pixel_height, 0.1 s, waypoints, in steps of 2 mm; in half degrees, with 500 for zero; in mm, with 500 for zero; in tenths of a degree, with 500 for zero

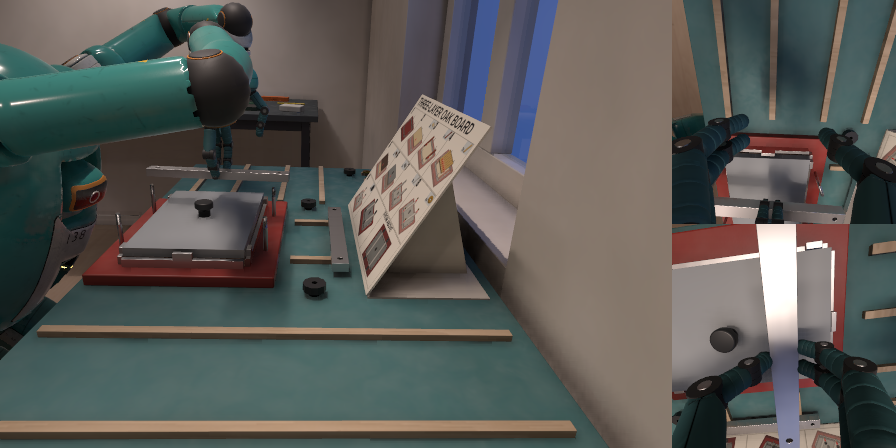R -225 239 886, 2 100 0, 3 0 100, 22, tips 0 -19 144, 12 19 146, -12 20 146. L -217 194 1080, 1 100 0, 100 -1 4, 72, tips 0 45 146, 12 -44 147, -12 -44 147. Base. Camera 1178, 1 36 93, 100 -4 0

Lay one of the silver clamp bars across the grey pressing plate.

R213169468499494500486t500524489i500479492m500480492 L239129492500501501501t500500500i500500500m500500500 B500499500
